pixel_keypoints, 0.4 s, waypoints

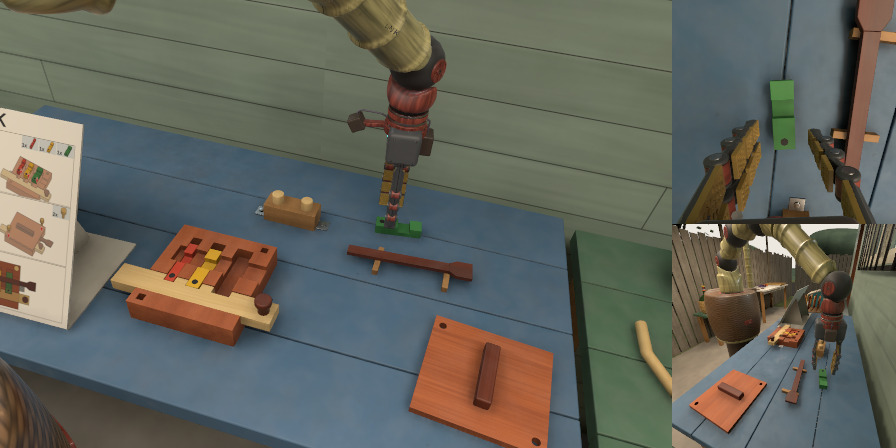R 101 -31 942, -6 75 66, -12 65 -75, 53. Camera 1450, 7 -75 -66

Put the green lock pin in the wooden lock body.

R562407517553471512552504521
